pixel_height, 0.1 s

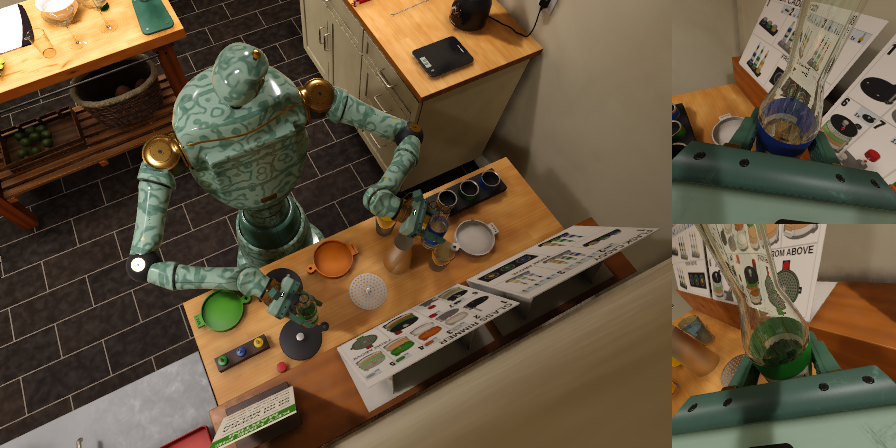R -70 1237 318, 86 35 -38, -41 0 -91, 57. L 306 1145 540, 90 34 -27, -30 2 -95, 57. Base. Camera 1444, 0 90 44, 100 0 0

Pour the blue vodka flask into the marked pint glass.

R312312208500500500490 L447212319500508500490 B500500500
